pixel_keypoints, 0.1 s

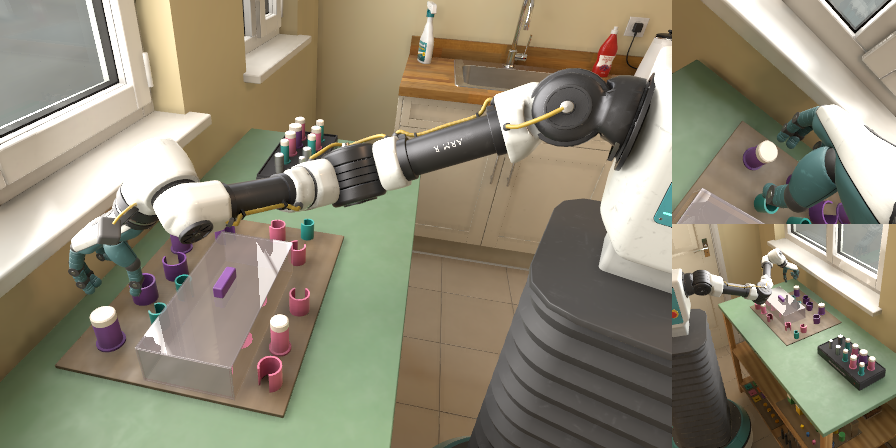R -336 93 685, -4 83 55, -99 -11 10, 52, tips 15 13 124, 23 80 126, 7 80 125, -10 40 66, -21 39 60. Base. Camera 616, 5 -83 -55

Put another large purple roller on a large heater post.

R253505521t501499500i500500500m500500500r500500500l501500499 B500500500
